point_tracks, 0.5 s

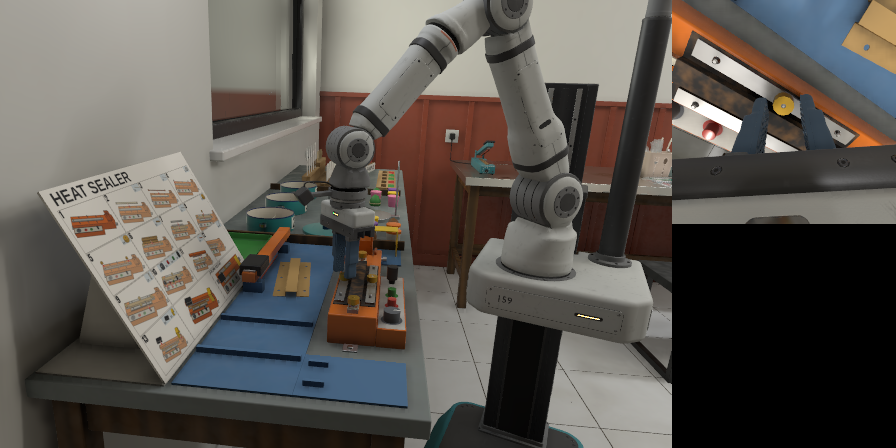R 16 82 892, -4 96 27, -53 -25 81, 28. Base. Camera 1201, 3 -96 -27
0: (346.4, 204.4, 0.860)
1: (350.8, 271.3, 0.873)
2: (336.5, 262.9, 0.912)
base: (0.000, 0.000, 0.000)

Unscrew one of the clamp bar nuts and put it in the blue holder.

0: (346.8, 206.9, 0.862)
1: (346.9, 271.1, 0.886)
2: (340.9, 267.5, 0.902)
